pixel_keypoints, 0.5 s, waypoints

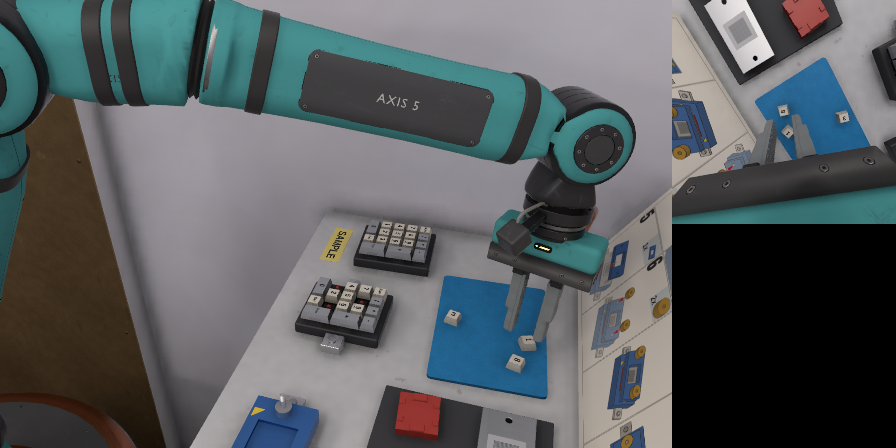R 217 114 719, -10 90 41, -84 -30 45, 23. Camera 566, -1 -82 -57

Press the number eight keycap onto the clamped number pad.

R705540502700688505664667504
